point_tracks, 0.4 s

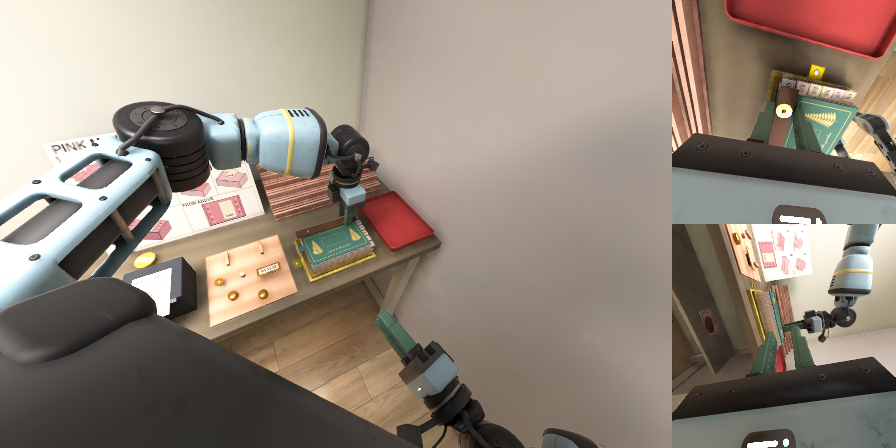R 89 180 414, -56 -60 57, -1 -68 -73, 22. L 26 -21 623, 0 68 73, 41 67 -62, 28. Base. Head 22 47. Camera 515, 0 -68 -73
0: (436.4, 386.0, 0.346)
1: (381.5, 324.3, 0.429)
2: (384.7, 316.1, 0.399)
10: (345.8, 180.1, 0.535)
11: (348.1, 221.2, 0.608)
12: (340.6, 210.1, 0.638)
base: (0.000, 0.000, 0.000)
head: (0.382, 0.820)

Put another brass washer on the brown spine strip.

10: (345.9, 177.7, 0.530)
11: (348.5, 220.0, 0.602)
12: (340.3, 207.9, 0.634)
head: (0.380, 0.820)
